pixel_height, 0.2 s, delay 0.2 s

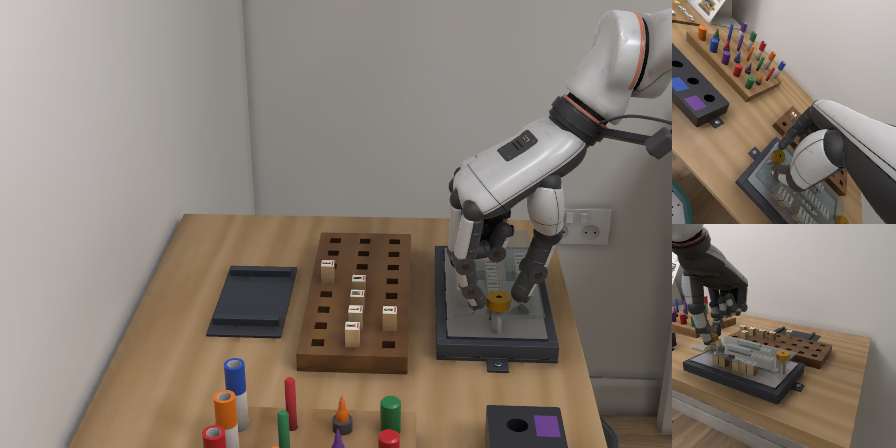R 172 563 968, -2 100 0, -98 -2 -18, 16, tips 19 40 177, 25 92 179, 10 63 102, -14 58 92, -30 57 82. Base. Camera 642, -1 44 90, 100 2 0

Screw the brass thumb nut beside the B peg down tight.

R498288079500500500484t484512499i516489499m500500500r500500499l500500500 B500500500
